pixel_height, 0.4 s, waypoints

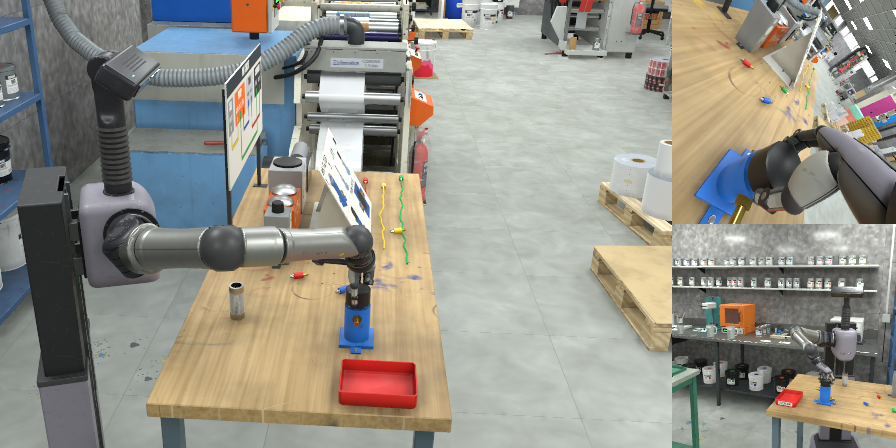R 67 825 1482, 1 100 -2, 25 2 97, 51, tips 14 8 104, 21 71 105, 5 71 105, -9 36 47. Base. Camera 945, 1 40 92, 100 -2 0

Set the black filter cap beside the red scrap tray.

R357293123501388501486t499519498i498488499m500491499r500501500 B500500500
